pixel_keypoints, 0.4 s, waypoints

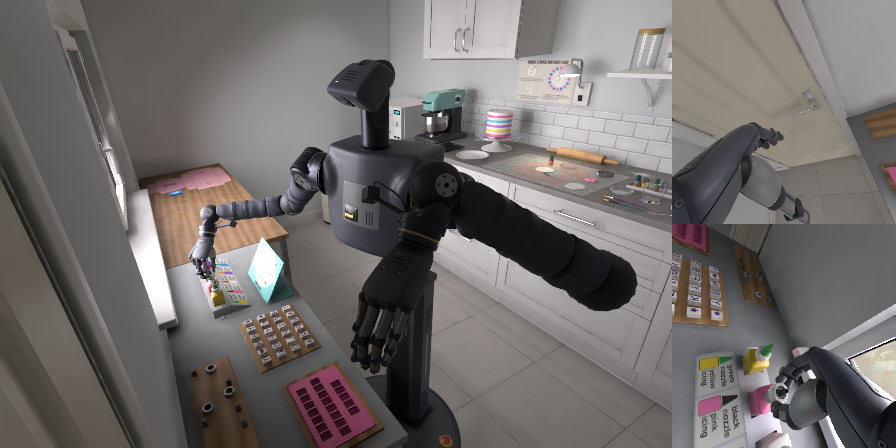R -470 184 1402, 7 90 43, -25 44 -86, 22, tips 14 26 124, 23 64 125, 6 63 125, -10 43 56, -22 42 50. L 71 158 549, 7 90 44, 67 -37 64, 96, tips 15 12 123, 21 -106 124, 4 -106 125, -13 -107 122, -28 -104 102. Base. Camera 860, -7 -90 -44

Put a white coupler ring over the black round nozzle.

R368534504377573499373579508t502514496i499495498m500493497r500500500l500500500 L546555500 B500500500
